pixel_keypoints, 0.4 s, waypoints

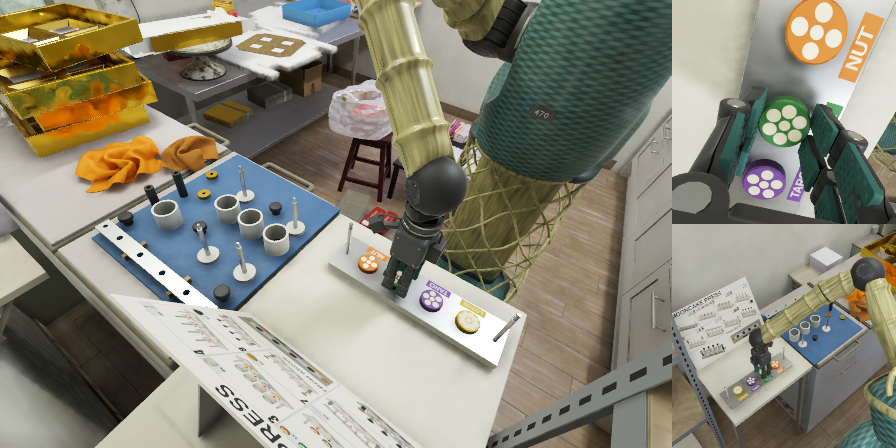R 129 103 637, -7 69 72, 57 -57 59, 40. Camera 567, 7 -69 -72

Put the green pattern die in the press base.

R578520509558592512570567503
